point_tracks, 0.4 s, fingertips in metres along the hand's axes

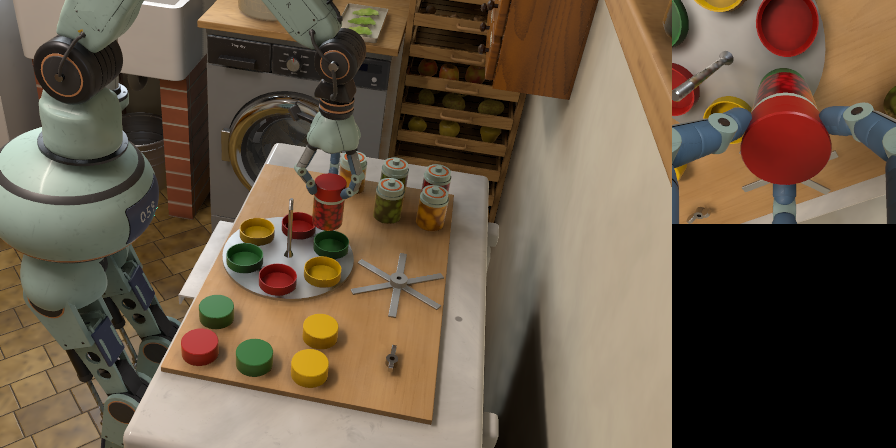R -11 -71 1336, -7 80 59, 92 -17 35, 51, tips 0 -32 145, 30 18 146, -29 17 145. Base. Camera 885, 8 -81 -59
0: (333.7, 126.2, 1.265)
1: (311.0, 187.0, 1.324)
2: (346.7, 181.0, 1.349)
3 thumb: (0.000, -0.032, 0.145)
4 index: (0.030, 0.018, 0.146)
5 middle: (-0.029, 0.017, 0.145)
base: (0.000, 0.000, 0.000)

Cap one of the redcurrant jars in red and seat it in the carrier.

0: (304.0, 146.9, 1.186)
1: (285.6, 210.8, 1.245)
2: (315.0, 204.2, 1.268)
3 thumb: (0.000, 0.003, 0.127)
4 index: (-0.013, -0.008, 0.116)
5 middle: (0.013, -0.007, 0.116)
